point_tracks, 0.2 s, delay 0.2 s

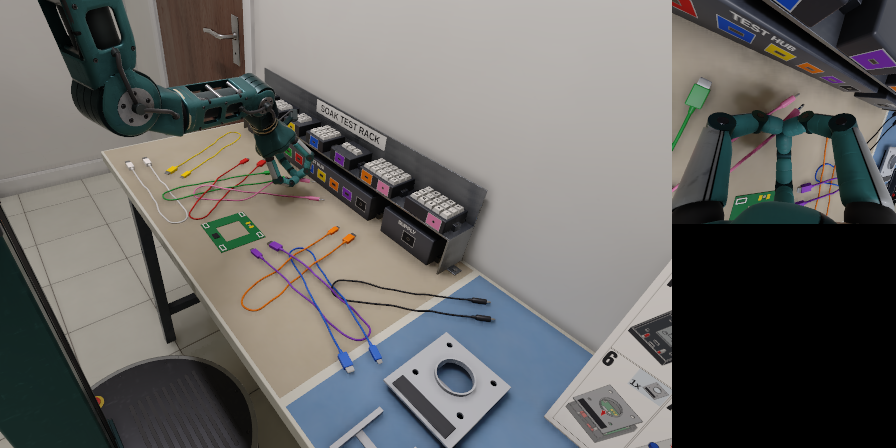R -86 -105 957, 45 71 54, 45 34 -83, 1, tips 0 -9 137, 5 3 135, -9 5 137. Base. Camera 554, 9 -79 -60
0: (271.5, 136.5, 0.893)
1: (296.9, 177.5, 0.966)
2: (300.2, 179.6, 0.949)
3: (0.000, -0.009, 0.137)
4: (0.005, 0.003, 0.135)
5: (-0.009, 0.005, 0.137)
base: (0.000, 0.000, 0.000)

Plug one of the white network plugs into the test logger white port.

0: (254.3, 101.9, 0.897)
1: (280.3, 143.3, 0.978)
2: (284.4, 144.7, 0.963)
3: (0.000, -0.002, 0.132)
4: (0.000, 0.000, 0.131)
5: (-0.001, 0.001, 0.131)
